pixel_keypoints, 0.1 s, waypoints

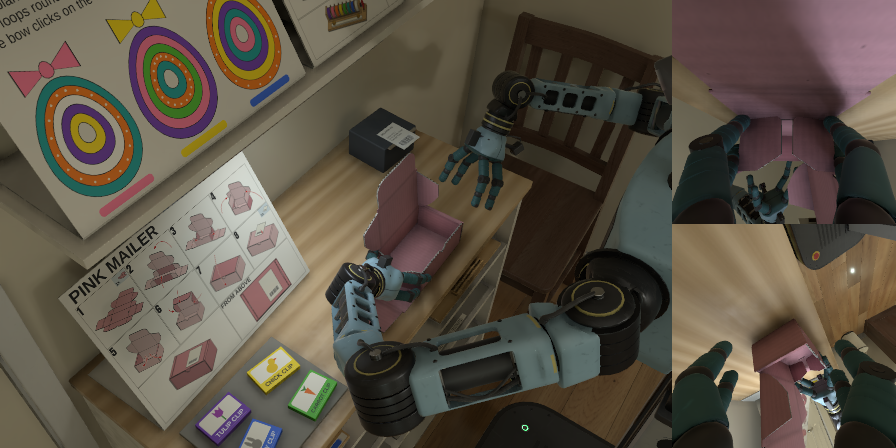R 271 -72 1385, -36 88 32, 40 46 -79, 106, tips 18 -62 131, 19 61 131, -19 61 131, -19 -61 131. L 125 100 1325, 46 -4 89, -82 -42 40, 78, tips 18 50 135, 19 -44 135, -19 -54 134, -19 62 132. Base. Camera 1066, -1 -68 -73

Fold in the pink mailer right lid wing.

R651367515603427500653467518t500491498i500510498m500509498r500491498 L537584501544560499579589503t501479501i498534496m498546497r498455502 B500500500
